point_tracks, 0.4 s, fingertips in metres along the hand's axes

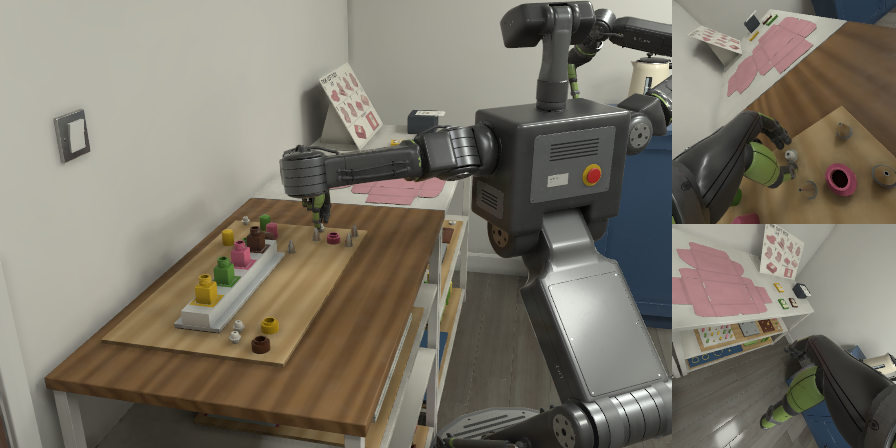R 624 -353 1931, 3 93 36, -34 -33 88, 96, tips 15 -12 123, 21 106 124, 4 106 125, -13 107 122, -28 104 102. L -41 -7 1854, 4 93 37, -27 36 -89, 29, tips 15 -24 124, 24 -68 125, 7 -68 125, -10 -40 66, -21 -39 60. Base. Camera 707, -3 -93 -36
0: (565.7, 50.2, 1.887)
1: (575.3, 98.5, 1.880)
2: (549.0, 91.2, 1.982)
3 thumb: (0.015, -0.012, 0.123)
4 index: (0.021, 0.106, 0.124)
5 middle: (0.004, 0.106, 0.125)
6 ring: (-0.013, 0.107, 0.122)
7 little: (-0.028, 0.104, 0.102)
10: (317.3, 176.9, 1.810)
11: (316.6, 223.6, 1.832)
12: (322.0, 217.0, 1.876)
13 thumb: (0.015, -0.024, 0.124)
14 index: (0.024, -0.068, 0.125)
15 middle: (0.007, -0.068, 0.125)
16 ring: (-0.010, -0.040, 0.066)
17 little: (-0.021, -0.039, 0.060)
base: (0.000, 0.000, 0.000)

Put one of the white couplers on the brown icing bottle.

0: (565.8, 50.2, 1.887)
1: (575.3, 98.5, 1.880)
2: (549.0, 91.2, 1.982)
10: (317.5, 179.5, 1.812)
11: (316.8, 225.7, 1.837)
12: (321.7, 219.7, 1.876)
13 thumb: (0.015, -0.026, 0.124)
14 index: (0.024, -0.067, 0.125)
15 middle: (0.006, -0.068, 0.125)
16 ring: (-0.010, -0.040, 0.067)
17 little: (-0.021, -0.038, 0.060)
